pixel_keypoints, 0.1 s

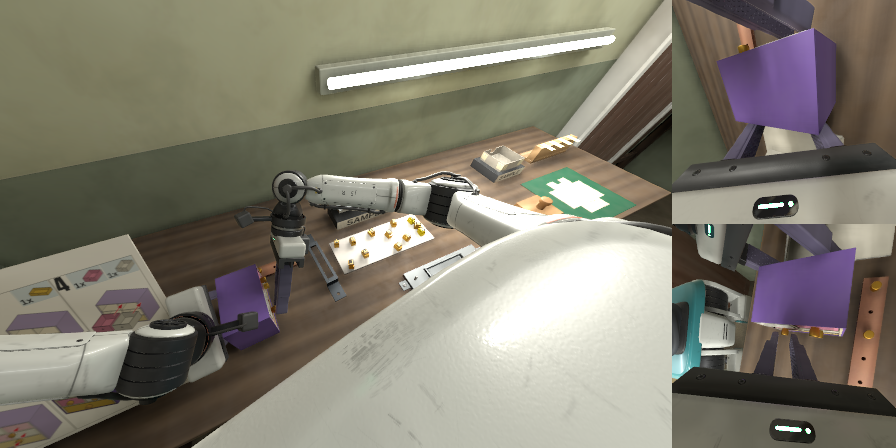R -122 175 499, -14 96 26, -38 -29 88, 21. L -251 196 495, -22 20 96, 36 93 -10, 70. Base. Camera 551, 0 -65 -76

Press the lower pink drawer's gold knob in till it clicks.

R460541519449623504446607504 L367651500 B500500500
